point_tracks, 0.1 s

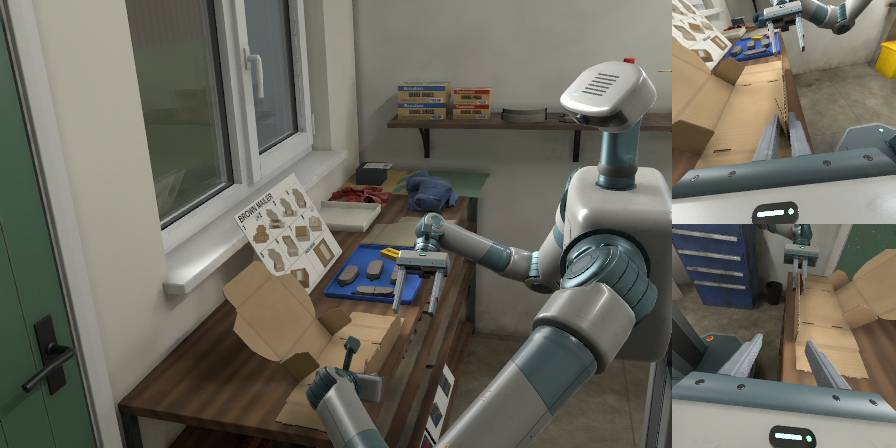R 195 214 1643, -25 78 -57, -94 -4 35, 80. L 68 334 1415, 30 13 94, 95 8 -31, 17. Base. Camera 821, -6 -94 -34
0: (421.0, 269.0, 1.712)
1: (432.5, 310.0, 1.626)
2: (393.4, 306.5, 1.660)
10: (351.1, 383.0, 1.301)
11: (374.8, 378.9, 1.409)
12: (358.5, 376.4, 1.420)
base: (0.000, 0.000, 0.000)

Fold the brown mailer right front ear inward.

0: (440.6, 275.7, 1.682)
1: (453.8, 317.6, 1.595)
2: (413.5, 314.3, 1.629)
10: (351.9, 387.5, 1.308)
11: (375.5, 385.0, 1.415)
12: (359.6, 382.7, 1.426)
